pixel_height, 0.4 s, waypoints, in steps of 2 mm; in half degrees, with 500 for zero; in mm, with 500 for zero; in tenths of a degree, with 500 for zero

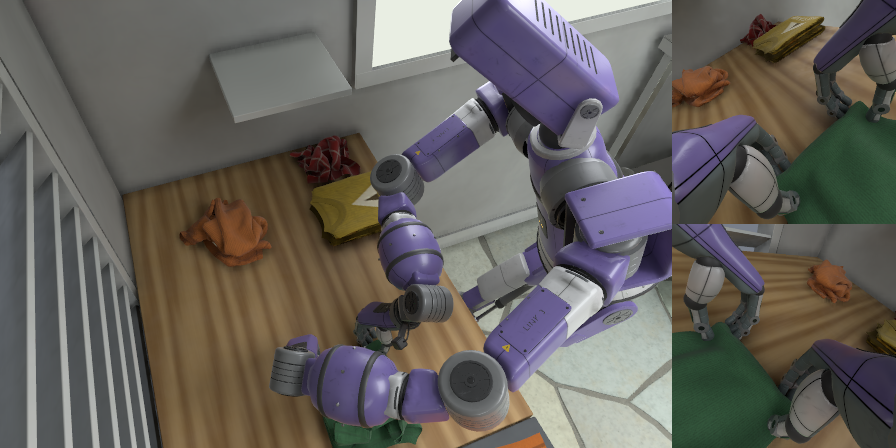R 76 1003 468, 1 98 -22, -75 15 64, 24, tips 16 27 124, 21 66 125, 4 66 125, -12 65 122. L -42 1003 410, 18 98 -13, 16 -16 -97, 23, tips 15 -28 124, 21 -66 125, 4 -64 125, -13 -64 121. Base. Camera 1823, 0 78 62, 100 0 0

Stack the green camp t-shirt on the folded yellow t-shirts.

R374348410500500500487t500506500i500493500m500492500r500492500 L317374410500500500487t499494500i500507500m500508500r500508500 B500500500
